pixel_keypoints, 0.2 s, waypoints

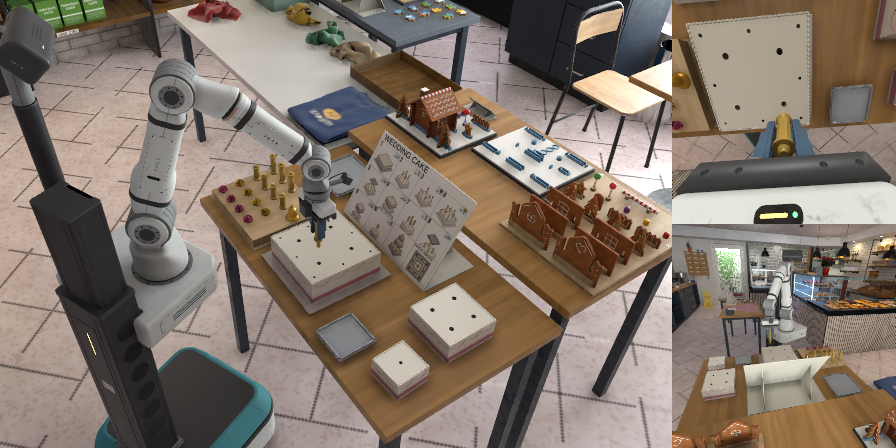R -48 20 1678, 0 75 66, 55 55 -63, 23. Base. Camera 1330, 1 -75 -66

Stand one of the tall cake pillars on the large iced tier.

R480464505479513501483519509
